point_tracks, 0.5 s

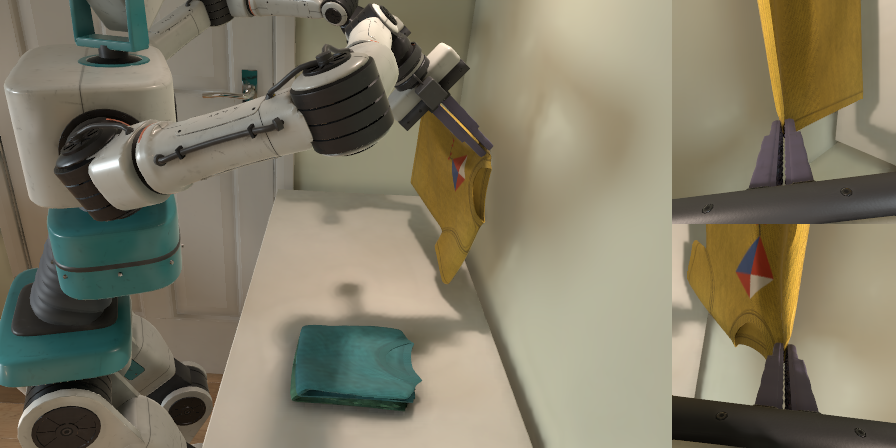R 236 -128 894, 72 57 40, 69 -68 -26, 4. L 191 -289 1206, 71 58 41, -69 68 25, 4. Base. Camera 630, 5 -89 -45
0: (432.5, 95.1, 0.846)
1: (474.5, 149.3, 0.897)
2: (485.5, 139.0, 0.891)
10: (385.1, 52.9, 1.157)
11: (417.8, 95.3, 1.209)
12: (425.9, 87.1, 1.203)
base: (0.000, 0.000, 0.000)

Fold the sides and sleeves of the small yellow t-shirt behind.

0: (433.9, 95.5, 0.854)
1: (479.6, 149.8, 0.894)
2: (489.1, 141.2, 0.887)
10: (407.6, 54.4, 1.167)
11: (441.1, 97.0, 1.209)
12: (450.0, 88.3, 1.200)
